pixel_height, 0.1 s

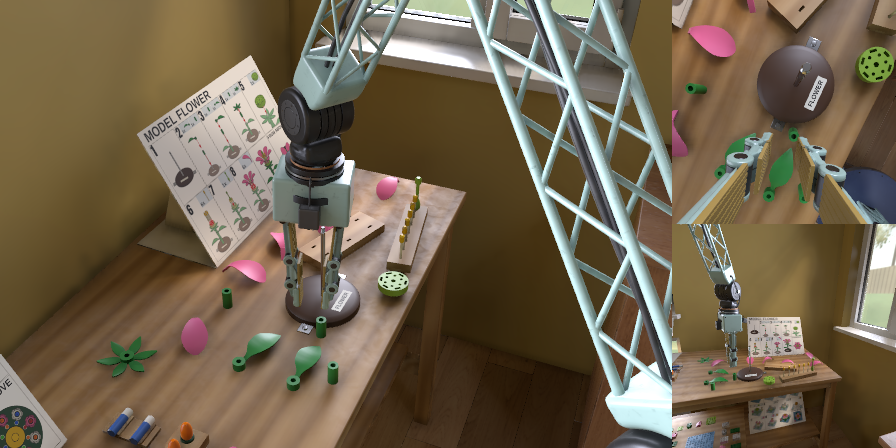R -31 840 1019, -2 100 0, 99 2 -12, 34. Base. Camera 943, 1 57 82, 100 -1 0

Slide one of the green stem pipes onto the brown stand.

R320297086500501497500 B500500500
